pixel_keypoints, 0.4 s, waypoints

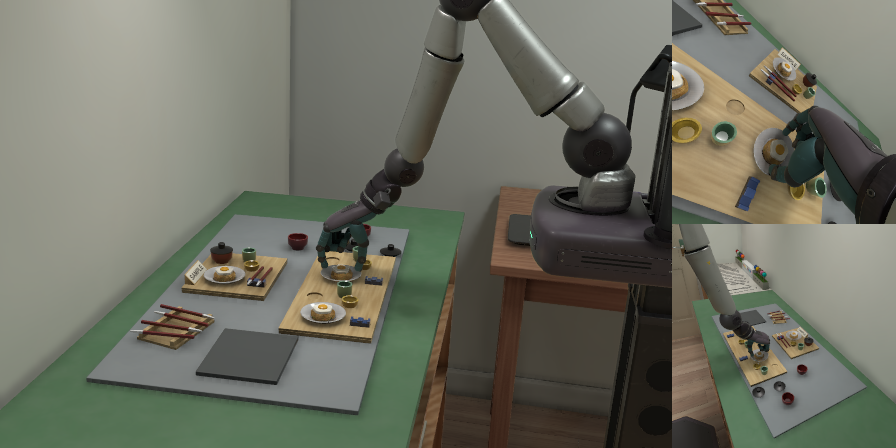R 11 80 1656, -3 94 34, -98 -9 16, 34, tips 15 13 124, 15 81 125, 6 44 74, -10 40 66, -22 39 60. Base. Camera 689, 3 -94 -34

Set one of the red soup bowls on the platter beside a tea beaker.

R507461500520546500491543501t500499500i500500500m500500499r500500500l500500499
